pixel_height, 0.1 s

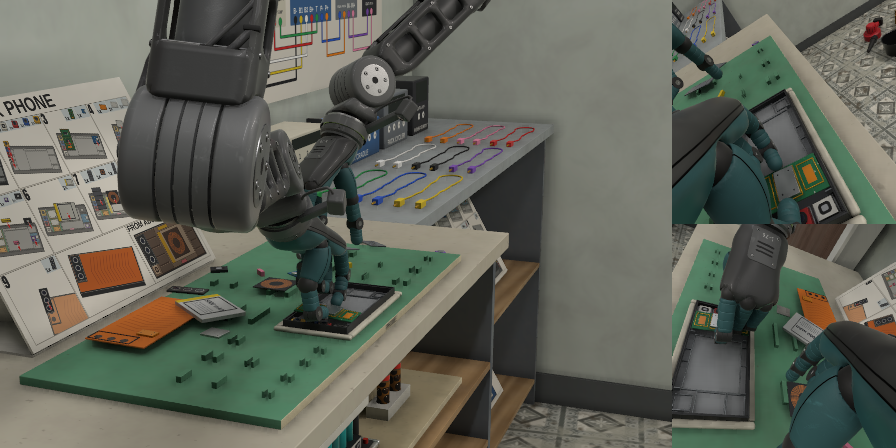R -11 348 1321, 10 99 -10, -72 0 -69, 56, tips 15 -2 125, 15 95 126, 6 43 74, -10 40 66. L -11 400 1171, 9 100 -3, -36 0 -93, 17, tips 17 -24 107, 18 -68 108, 7 -45 64, -11 -42 57. Base. Camera 419, 0 24 97, 100 1 0

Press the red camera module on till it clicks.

R326243066501526501488t500508495i500489491m500500500r500500500 L327316018497500493485t500496499i500504499m500500500r500500500 B500500500
